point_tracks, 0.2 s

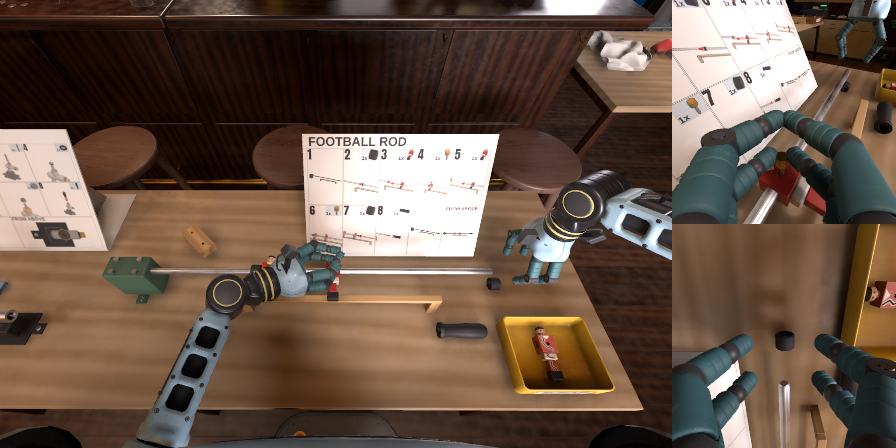R 392 86 653, -1 58 82, -1 82 -58, 50, tips 19 -33 131, 19 33 131, -19 33 131, -19 -32 131. L -3 72 635, 83 -24 50, 51 70 -50, 0, tips 19 5 131, 19 -6 131, -19 -13 131, -19 10 131. Base. Head 0 54. Camera 691, 0 -58 -81
0: (553.6, 232.1, 0.555)
1: (515.0, 249.3, 0.673)
2: (526.3, 278.8, 0.633)
3: (0.019, -0.033, 0.131)
4: (0.019, 0.033, 0.131)
5: (-0.019, 0.033, 0.131)
6: (-0.019, -0.032, 0.131)
10: (279.8, 277.7, 0.575)
11: (336.0, 262.0, 0.630)
12: (331.1, 254.6, 0.640)
13: (0.019, 0.005, 0.131)
14: (0.019, -0.006, 0.131)
15: (-0.019, -0.013, 0.131)
16: (-0.019, 0.010, 0.131)
base: (0.000, 0.000, 0.000)
head: (-0.001, 0.951)

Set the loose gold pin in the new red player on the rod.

0: (553.6, 232.2, 0.555)
1: (515.0, 249.3, 0.673)
2: (526.3, 278.9, 0.632)
6: (-0.019, -0.033, 0.131)
10: (280.0, 277.7, 0.577)
11: (336.0, 262.0, 0.632)
12: (331.1, 254.7, 0.642)
13: (0.019, -0.005, 0.127)
14: (0.019, 0.008, 0.124)
15: (-0.019, 0.001, 0.125)
16: (-0.019, -0.006, 0.124)
head: (0.000, 0.949)
